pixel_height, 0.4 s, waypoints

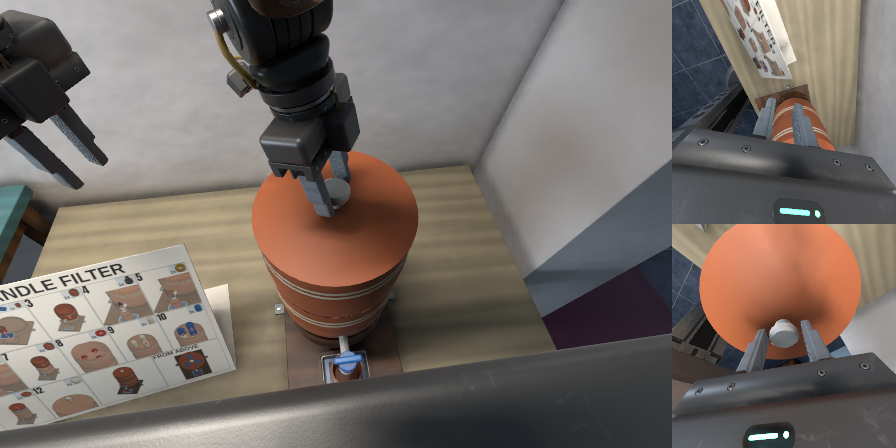R -3 313 251, 22 97 -9, 37 0 93, 47. L -262 246 230, 0 100 0, 37 0 93, 24. Base. Head -7 57. Camera 717, 0 84 54, 100 0 0

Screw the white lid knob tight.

R334189404510500525500 L079164471500500500500 B500500500
